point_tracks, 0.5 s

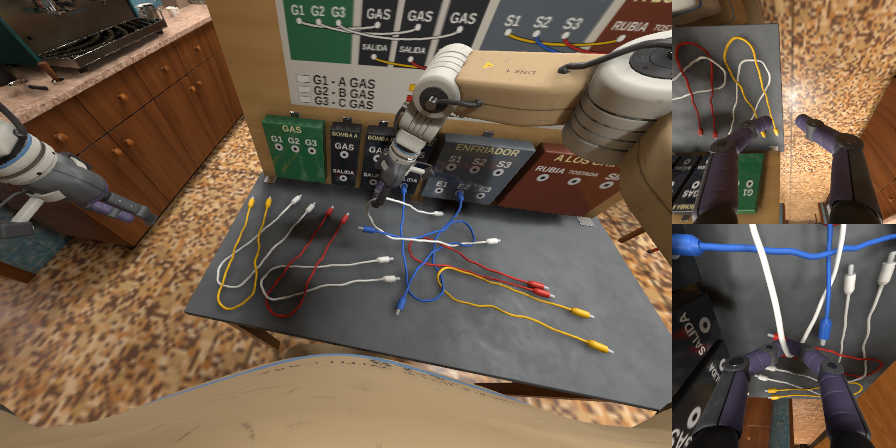R 103 -65 591, -23 54 81, -17 80 -58, 0, tips 0 -3 145, 0 7 146. L -363 -10 406, 4 41 91, -99 -14 10, 27, tips 0 22 146, 0 -22 147. Base. Head 0 54. Camera 569, 0 -58 -81
0: (394.3, 164.6, 0.494)
1: (374.4, 195.8, 0.597)
2: (373.8, 201.4, 0.586)
3: (0.000, -0.003, 0.145)
4: (0.000, 0.007, 0.146)
10: (58.1, 178.7, 0.297)
11: (123.5, 215.9, 0.409)
12: (146.7, 219.4, 0.404)
13: (0.000, 0.022, 0.146)
14: (0.000, -0.022, 0.147)
base: (0.000, 0.000, 0.000)
head: (-0.001, 0.944)

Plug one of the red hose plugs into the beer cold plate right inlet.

0: (387.1, 162.0, 0.491)
1: (367.8, 193.6, 0.594)
2: (367.1, 199.2, 0.583)
3: (0.000, 0.024, 0.126)
4: (0.000, -0.034, 0.116)
10: (58.2, 178.6, 0.297)
11: (123.6, 215.9, 0.409)
12: (146.8, 219.4, 0.404)
13: (0.000, 0.023, 0.146)
14: (0.000, -0.021, 0.146)
head: (-0.002, 0.942)
